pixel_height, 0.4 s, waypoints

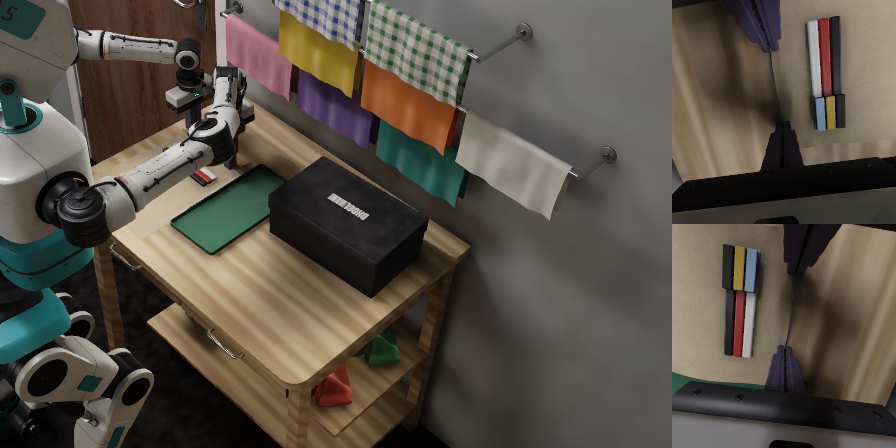R -173 1467 1717, 1 100 1, 70 -1 72, 2. L -275 1467 1813, 1 100 0, -69 1 -72, 2. Base. Camera 1480, 5 70 72, 100 -7 0

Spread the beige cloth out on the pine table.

R229163009499500501498 L193138009500500501498 B499500500
